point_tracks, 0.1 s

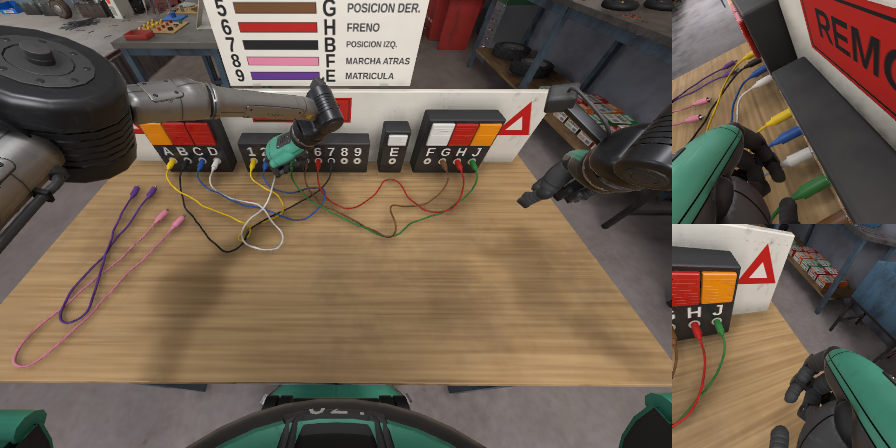R 349 -51 436, -16 43 89, 77 -51 39, 13, tips 17 27 106, 17 67 108, 6 43 74, -10 40 66, -21 39 60. L -120 -144 618, 2 39 92, 100 0 -2, 7, tips 18 -31 107, 18 -62 107, 7 -43 74, -10 -40 64, -21 -39 59. Base. Head 0 46. Camera 450, 0 -61 -79
0: (602.5, 147.8, 0.329)
1: (522.4, 199.0, 0.429)
2: (530.5, 190.7, 0.442)
3: (0.017, 0.027, 0.106)
4: (0.017, 0.067, 0.108)
5: (0.006, 0.043, 0.074)
6: (-0.010, 0.040, 0.066)
7: (-0.021, 0.039, 0.060)
10: (277.2, 133.4, 0.508)
11: (293.8, 167.5, 0.618)
12: (283.3, 167.5, 0.619)
13: (0.018, -0.031, 0.107)
14: (0.018, -0.062, 0.107)
15: (0.007, -0.043, 0.074)
16: (-0.010, -0.040, 0.064)
17: (-0.021, -0.039, 0.059)
base: (0.000, 0.000, 0.000)
head: (0.000, 0.799)

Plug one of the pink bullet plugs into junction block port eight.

0: (602.5, 147.7, 0.329)
1: (522.3, 198.9, 0.429)
2: (530.5, 190.6, 0.442)
3: (0.018, 0.027, 0.106)
4: (0.017, 0.066, 0.108)
5: (0.006, 0.044, 0.074)
7: (-0.021, 0.039, 0.059)
10: (263.6, 130.9, 0.481)
11: (284.9, 167.3, 0.590)
12: (272.2, 166.9, 0.592)
13: (0.017, -0.027, 0.107)
14: (0.017, -0.067, 0.108)
16: (-0.010, -0.040, 0.065)
17: (-0.022, -0.039, 0.059)
